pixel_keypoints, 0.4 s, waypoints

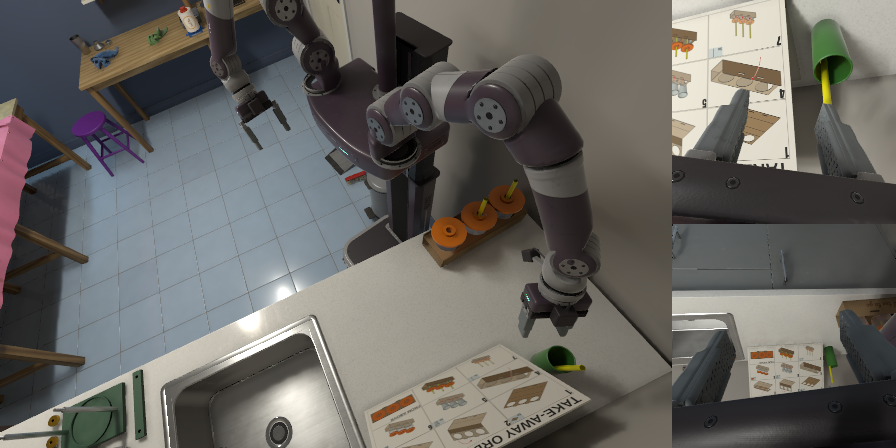R -193 -267 958, 48 75 46, 78 -60 17, 94. L 427 216 650, 18 76 63, 98 -9 -16, 60. Base. Camera 998, -18 -49 -85

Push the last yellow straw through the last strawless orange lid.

R413314500 L753626495757665504717677499 B500500500
